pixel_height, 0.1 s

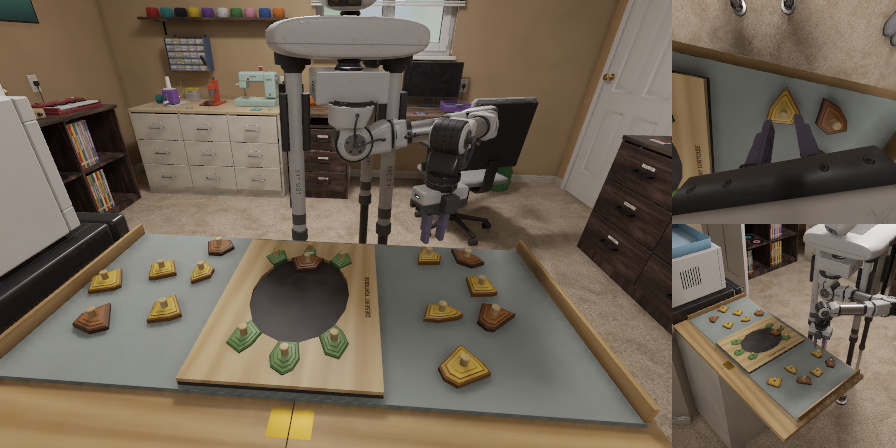R 222 376 633, 0 100 0, 93 -1 36, 29. Base. Camera 449, 0 48 88, 100 -1 0

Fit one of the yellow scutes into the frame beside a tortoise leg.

R431238065 B500500500
